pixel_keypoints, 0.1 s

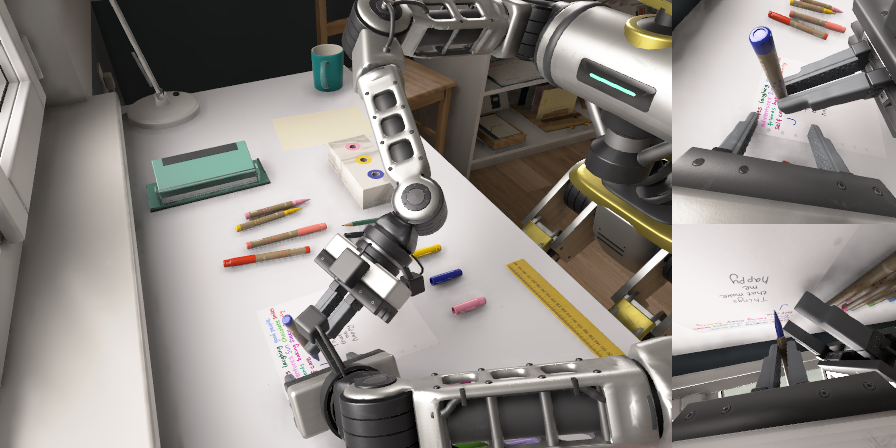R -30 138 584, -64 77 -4, 63 49 -61, 11. L -15 182 592, -25 11 96, 93 -26 27, 70. Base. Camera 536, -3 -76 -64

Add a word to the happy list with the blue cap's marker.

R541557500474664495484680505 L514757503520705502452742503 B500500500
